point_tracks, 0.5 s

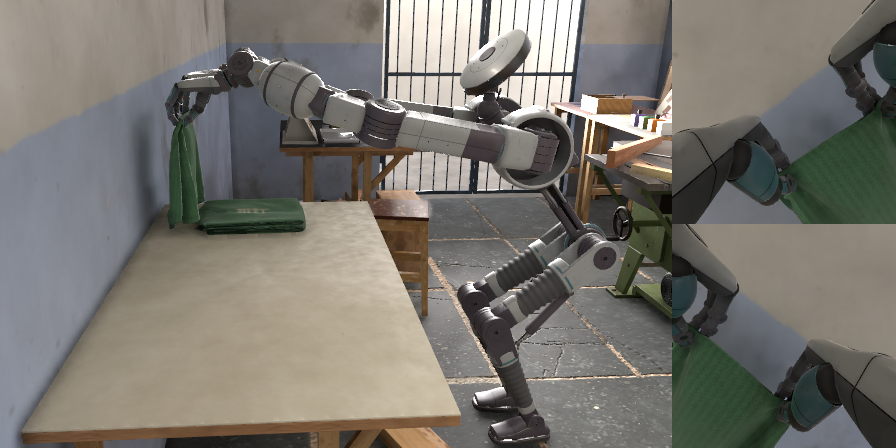R -490 -372 2101, -44 87 23, -87 -36 -32, 1, tips 17 41 154, 31 60 154, 5 66 155. L -469 -311 1923, -44 87 22, 90 41 17, 2, tips 25 -44 153, 30 -69 156, 6 -65 154. Base. Camera 658, 1 -95 -31
0: (199.7, 75.7, 2.074)
1: (188.4, 110.7, 2.105)
2: (182.2, 108.0, 2.098)
3: (0.017, 0.041, 0.154)
4: (0.031, 0.060, 0.154)
5: (0.005, 0.066, 0.155)
10: (194.2, 82.5, 1.897)
11: (182.1, 121.0, 1.925)
12: (175.2, 117.8, 1.921)
13: (0.025, -0.044, 0.153)
14: (0.030, -0.069, 0.156)
15: (0.006, -0.065, 0.154)
base: (0.000, 0.000, 0.000)

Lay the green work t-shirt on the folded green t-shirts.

0: (212.9, 81.0, 2.084)
1: (200.6, 115.5, 2.114)
2: (194.9, 112.9, 2.107)
3: (0.025, 0.076, 0.140)
4: (0.028, 0.040, 0.144)
5: (0.006, 0.054, 0.149)
10: (208.5, 88.5, 1.906)
11: (195.3, 126.3, 1.934)
12: (189.2, 123.3, 1.931)
13: (0.025, -0.075, 0.141)
14: (0.029, -0.045, 0.145)
15: (0.006, -0.056, 0.149)
